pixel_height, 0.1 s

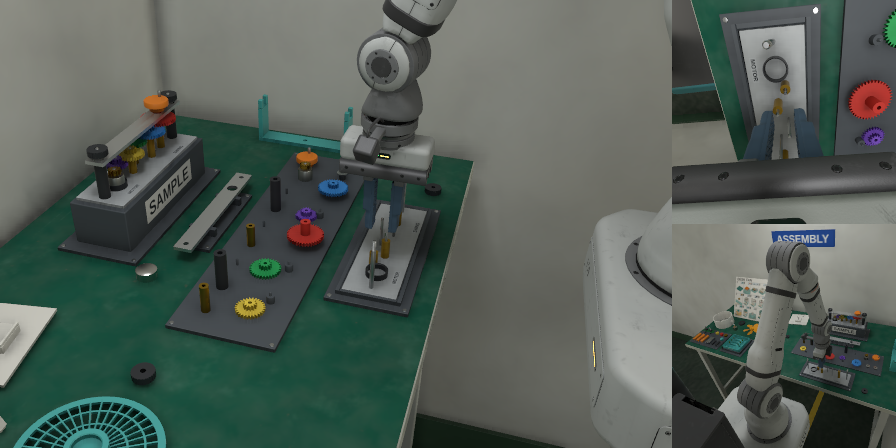R 76 504 798, 0 100 0, -96 0 28, 21. Base. Camera 568, 2 54 84, 100 -3 0

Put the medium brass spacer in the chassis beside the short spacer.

R353202084500500500503 B500500500
